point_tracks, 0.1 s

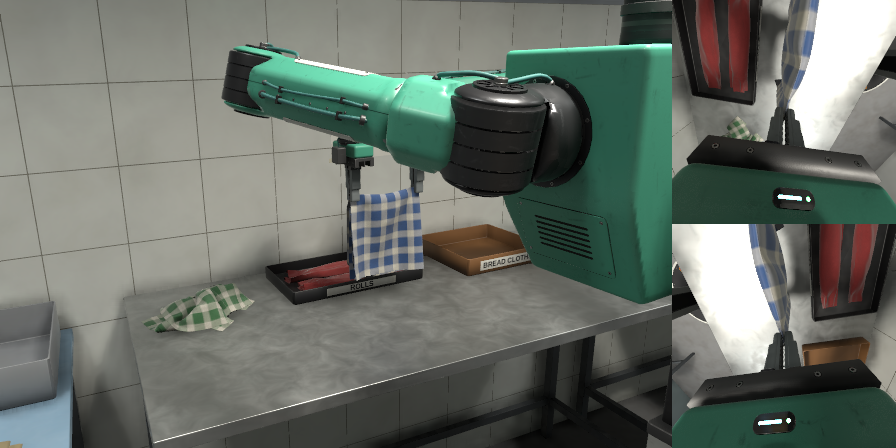R 193 -88 1354, 3 96 27, -44 -23 87, 4. L 39 -64 1283, 2 96 27, 44 24 -87, 5. Base. Camera 567, -3 -96 -27
0: (416.1, 135.7, 1.322)
1: (418.7, 187.0, 1.344)
2: (413.0, 185.3, 1.364)
10: (351.4, 141.6, 1.251)
11: (354.8, 195.7, 1.273)
12: (349.8, 193.6, 1.294)
base: (0.000, 0.000, 0.000)

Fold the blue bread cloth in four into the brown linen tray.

0: (416.1, 135.6, 1.321)
1: (418.8, 186.9, 1.343)
2: (412.9, 185.2, 1.364)
10: (351.5, 141.5, 1.251)
11: (354.9, 195.6, 1.272)
12: (349.6, 193.5, 1.294)
base: (0.003, -0.043, 0.001)
